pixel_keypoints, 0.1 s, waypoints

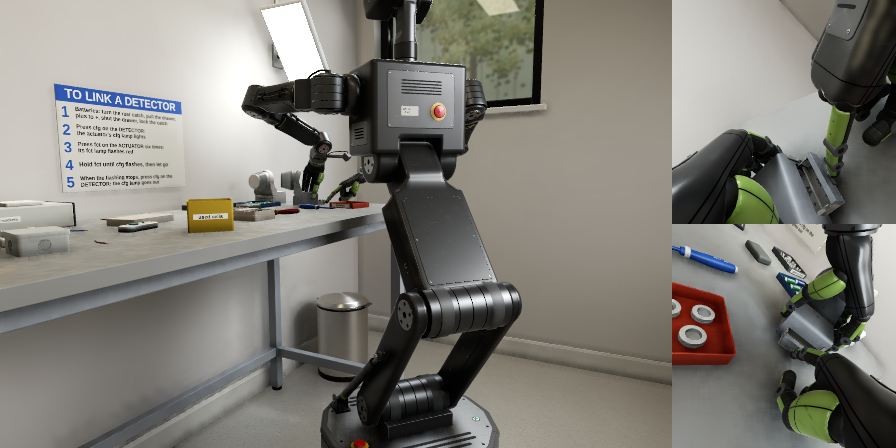R 44 -70 1828, -11 99 10, -99 -10 -8, 0, tips 33 78 94, 30 130 110, 6 40 64, -10 37 59, -22 37 54. L -87 -109 1802, -22 97 11, 7 13 -99, 76, tips 15 -1 126, 21 -92 126, 4 -92 125, -13 -92 122, -27 -92 108. Base. Camera 988, -1 -99 -12

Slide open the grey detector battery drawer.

R515426500516472500511471500t500500500i497459516m500500500r500500500l500500501 L483413500477459503476458495t500464498i500520500m500514499r501509500l500500500 B500500500
